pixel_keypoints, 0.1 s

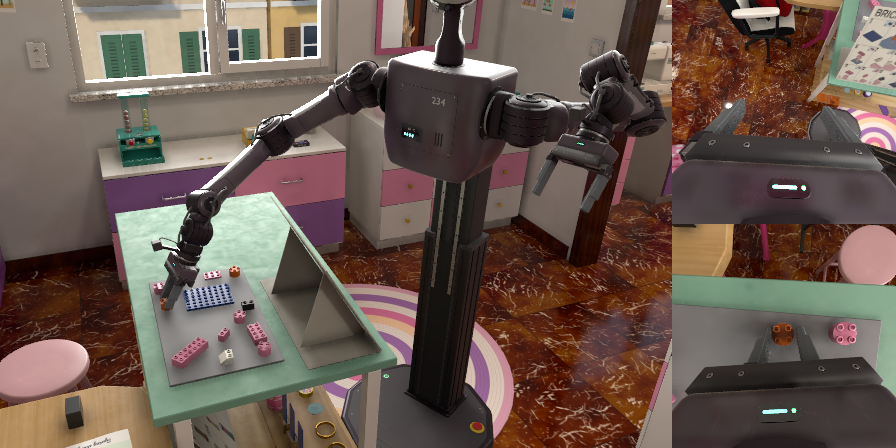R -452 205 1641, -43 89 18, -51 -40 76, 34. L 449 -54 1219, -46 89 5, -50 -31 81, 110. Base. Camera 961, 2 -89 -45

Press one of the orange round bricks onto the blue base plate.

R349554500334618503330607496 L751378500698446500750472500 B500500500
